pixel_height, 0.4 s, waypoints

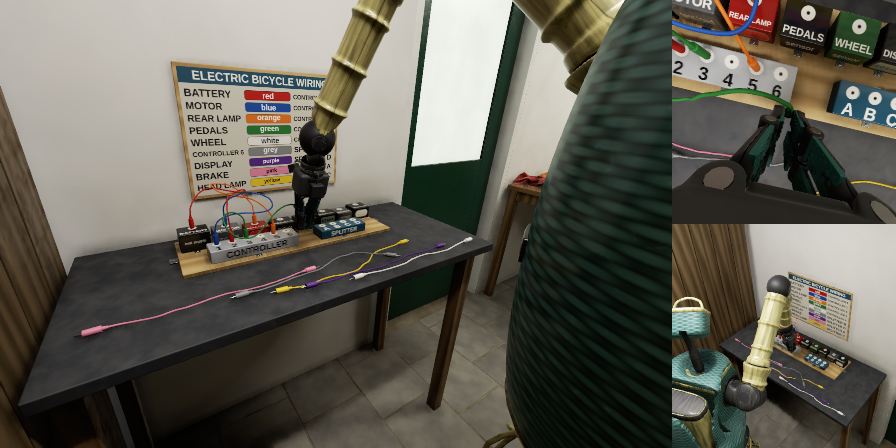R -80 301 779, -16 97 18, 87 6 48, 11. Base. Camera 408, 1 37 93, 100 -3 0

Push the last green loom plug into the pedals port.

R290209103510495500489 B500500500
